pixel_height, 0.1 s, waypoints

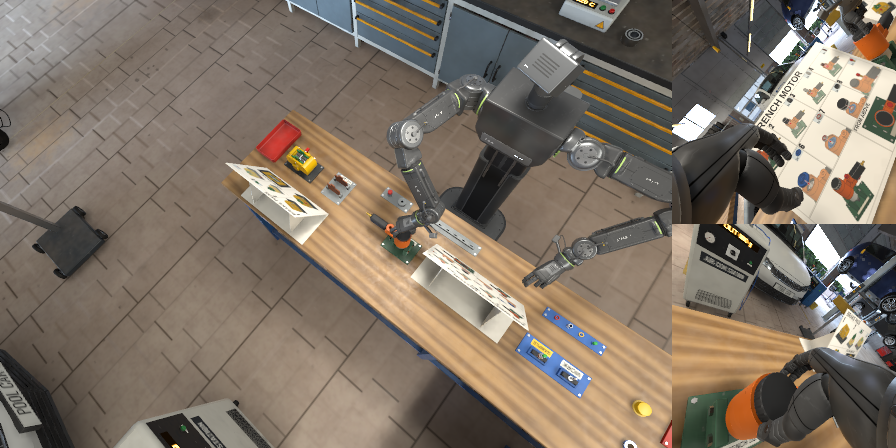R 115 1378 471, 0 100 0, -100 0 -8, 57, tips 13 4 105, 20 74 105, 5 74 105, -9 36 47, -18 35 43. L 548 1331 260, -22 94 -26, 85 31 42, 34, tips 12 -16 104, 20 -62 106, 6 -62 105, -9 -34 55, -18 -33 50. Base. Camera 1548, -11 93 35, 99 12 0

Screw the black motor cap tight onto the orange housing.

R403233171500432499507t500496500i500504500m501505500r500500501l500500501 L530280217500500500501t500500500r500500500l500500500 B500500500
